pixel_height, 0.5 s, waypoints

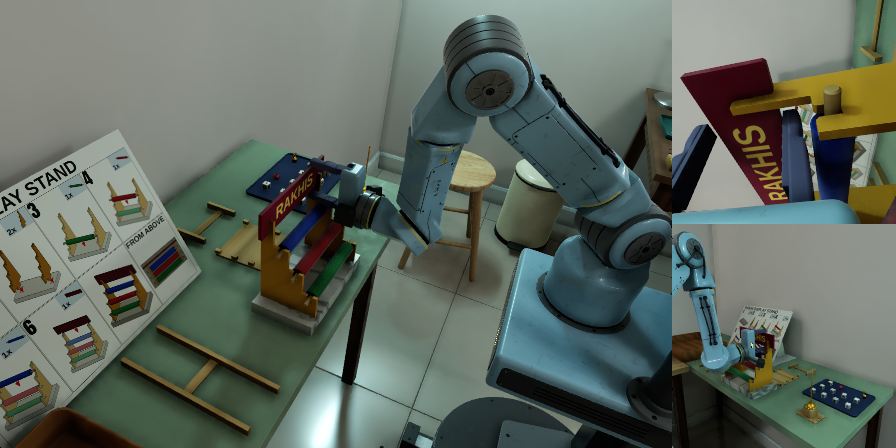R 12 542 800, -90 0 43, 1 100 2, 57. Base. Camera 711, 6 61 79, 100 -9 0

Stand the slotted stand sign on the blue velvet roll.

R326195171500501500501 B500500500
